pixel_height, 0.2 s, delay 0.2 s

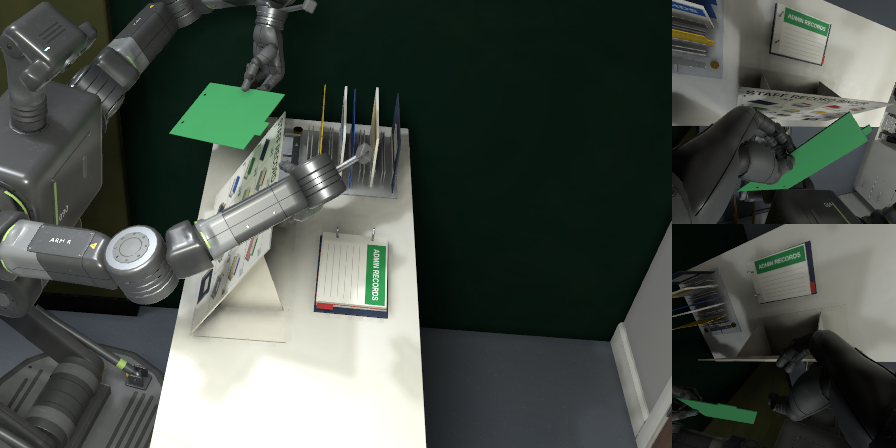R 2 1033 1227, -48 23 85, 34 94 -6, 35, tips 15 22 124, 24 72 125, 7 72 125, -10 40 66, -21 39 59. L -91 1025 1488, -54 32 -78, -45 -89 -6, 0, tips 16 -40 124, 24 -52 125, 7 -52 124, -10 -42 56, -22 -42 51. Base. Camera 1383, 6 68 73, 100 -9 0

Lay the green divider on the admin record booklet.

R247151370481486480501t500500500i500500500m500500500r500500500l500500499 L224106336500500518501t502483493i498508496m498508496r500500500l500500500 B500500500
